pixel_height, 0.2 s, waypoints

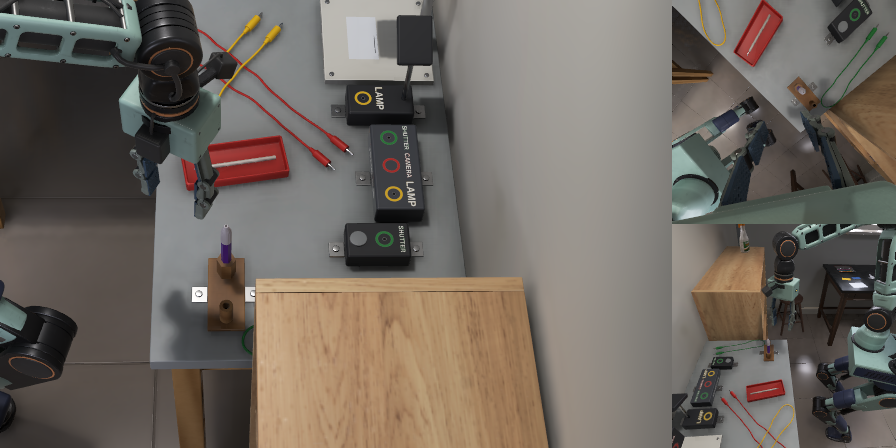R -102 1143 744, 0 100 0, 90 0 -43, 60. Camera 1356, 7 85 52, 100 -8 0

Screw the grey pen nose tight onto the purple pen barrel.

R176189213500498500500
